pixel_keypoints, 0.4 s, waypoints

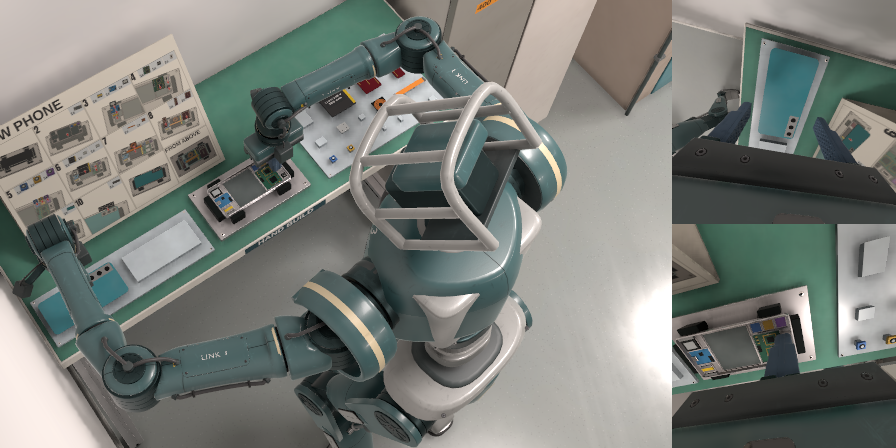R -124 -122 1934, -3 44 90, 80 -52 28, 0. L -482 113 1763, -4 44 90, -59 -73 34, 88. Base. Camera 1725, 4 -44 -90

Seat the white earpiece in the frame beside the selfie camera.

R436362502 L226550500
